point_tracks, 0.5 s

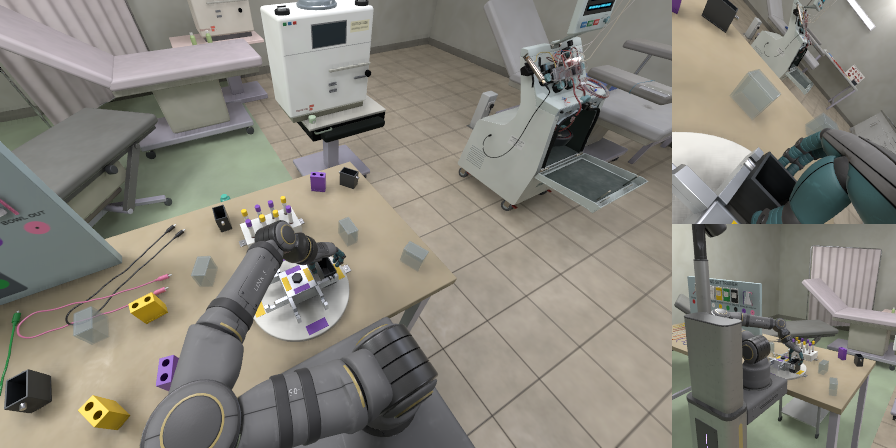R -28 110 708, 1 66 75, 89 -35 29, 48, tips 13 9 105, 18 70 106, 3 70 106. Base. Camera 673, 0 -66 -75
0: (322.3, 236.1, 0.618)
1: (312.5, 269.8, 0.698)
2: (335.9, 259.7, 0.718)
3: (0.013, 0.009, 0.105)
4: (0.018, 0.070, 0.106)
5: (0.003, 0.070, 0.106)
base: (0.000, 0.000, 0.000)

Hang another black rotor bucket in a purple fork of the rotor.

0: (322.5, 222.8, 0.601)
1: (312.6, 258.7, 0.681)
2: (336.3, 248.2, 0.702)
